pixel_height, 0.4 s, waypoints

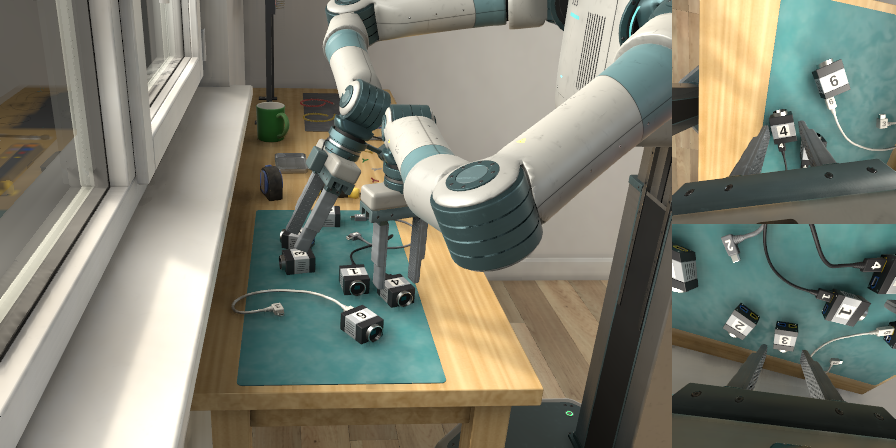R -51 543 1119, -42 90 -12, 27 0 -96, 62. L 118 568 1020, -1 100 0, -93 0 -37, 54. Base. Camera 611, 1 42 91, 100 -3 0

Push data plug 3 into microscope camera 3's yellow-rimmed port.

R298238060500500500500 L338265074516498506484 B500500500
